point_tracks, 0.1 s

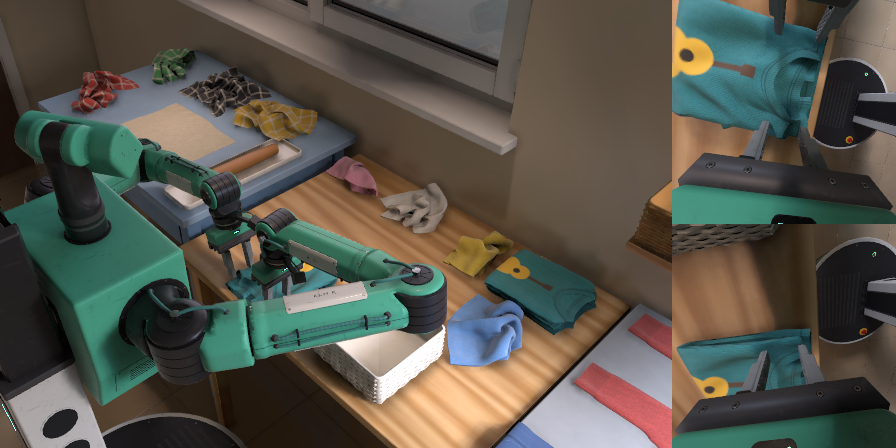R -135 165 1505, -7 74 67, -73 42 -54, 42. L -230 104 1581, 15 87 48, -73 42 -54, 42. Base. Camera 1114, 0 -78 -62
0: (276.6, 258.1, 1.425)
1: (286.6, 288.5, 1.522)
2: (265.7, 301.6, 1.488)
10: (228.6, 223.0, 1.524)
11: (229.3, 272.0, 1.564)
12: (250.2, 260.2, 1.598)
base: (0.000, 0.000, 0.000)

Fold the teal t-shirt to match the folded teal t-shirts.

0: (276.8, 259.5, 1.427)
1: (286.9, 289.7, 1.524)
2: (266.0, 302.8, 1.491)
10: (228.7, 224.5, 1.526)
11: (229.4, 273.3, 1.567)
12: (250.3, 261.5, 1.600)
